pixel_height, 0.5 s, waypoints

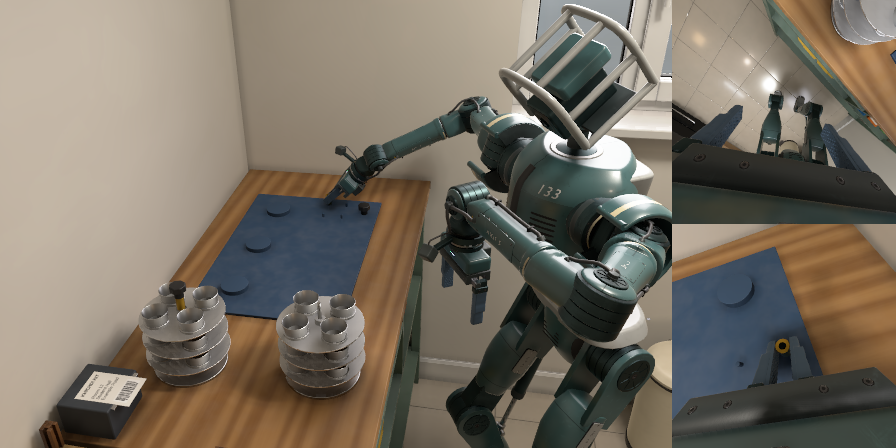R -55 987 1817, -66 71 22, 31 -1 95, 17. L 207 786 1037, 0 100 0, -30 0 95, 110. Base. Camera 1021, -2 51 86, 100 4 0

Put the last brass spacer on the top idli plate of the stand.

R327186101500489500483 L461297235 B500500500
